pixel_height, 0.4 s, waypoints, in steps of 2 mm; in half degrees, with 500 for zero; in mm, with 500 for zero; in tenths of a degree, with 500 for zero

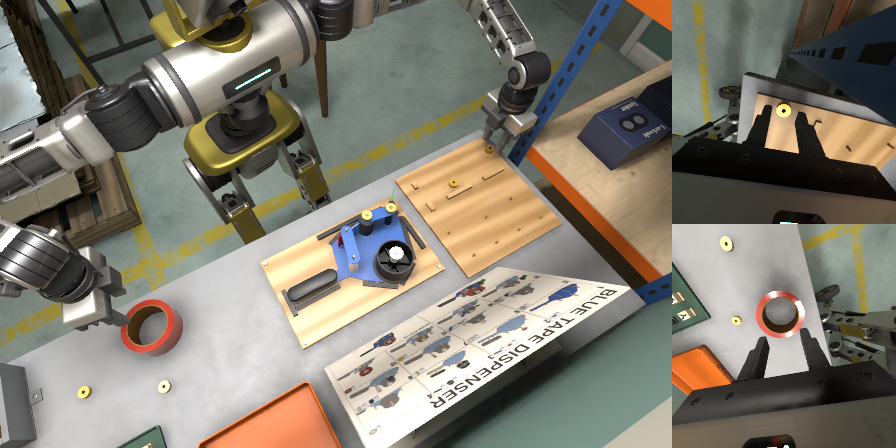R -393 655 187, 0 100 0, -36 0 93, 44. L 353 766 613, 0 100 0, 51 0 -86, 33. Base. Camera 1659, -3 89 46, 100 3 0

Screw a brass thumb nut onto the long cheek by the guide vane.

L490146436500500500500 B500500500
